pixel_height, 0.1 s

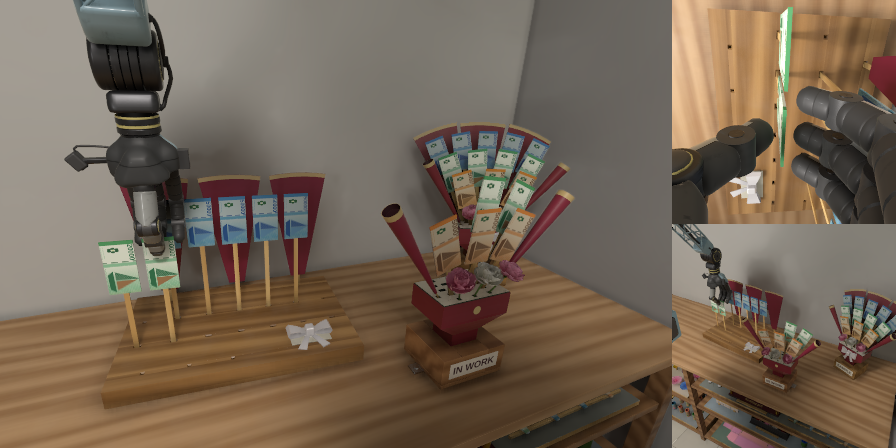R -299 236 582, -3 99 10, -29 -10 95, 15, tips 0 -21 175, 30 18 178, 0 18 178, -30 18 178. Base. Camera 490, 1 33 94, 100 -3 0

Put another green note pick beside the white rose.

R158240246500500500492t500504501i500496501m500495500r500497500
